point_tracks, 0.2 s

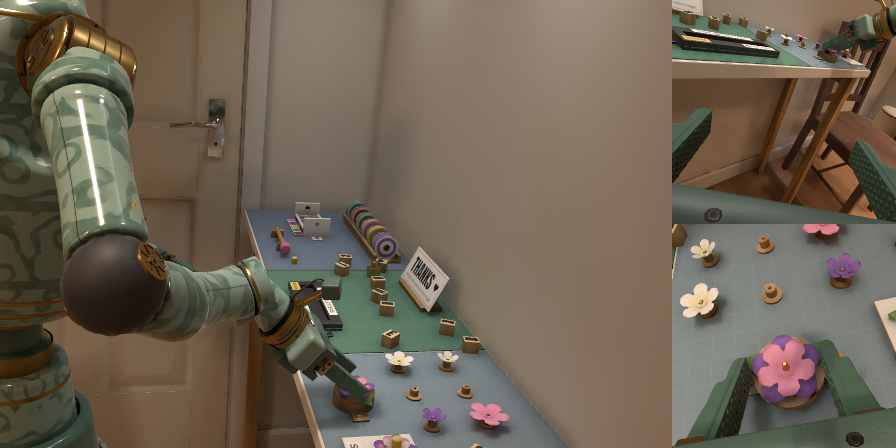R 22 218 999, 67 63 39, 23 32 -92, 54. L -311 107 1333, 83 34 -45, -51 13 -85, 110. Base. Camera 1353, 9 -95 -31
0: (291.9, 328.4, 0.952)
1: (344.3, 363.3, 1.033)
2: (357.6, 390.6, 0.965)
10: (126.9, 256.4, 1.386)
11: (145.5, 286.6, 1.278)
12: (194.3, 272.9, 1.388)
base: (0.000, 0.000, 0.000)

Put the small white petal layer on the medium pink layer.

0: (292.3, 324.6, 0.951)
1: (344.8, 359.9, 1.032)
2: (358.1, 387.0, 0.964)
